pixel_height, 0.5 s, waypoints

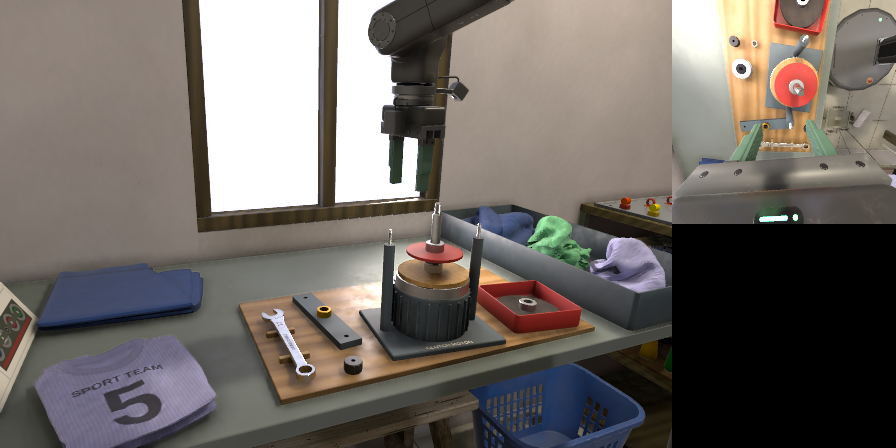R 124 139 761, 0 100 0, 48 0 -88, 62. Base. Camera 423, 0 28 96, 100 -2 0

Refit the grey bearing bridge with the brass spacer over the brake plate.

R347218211499416501500 B500500500
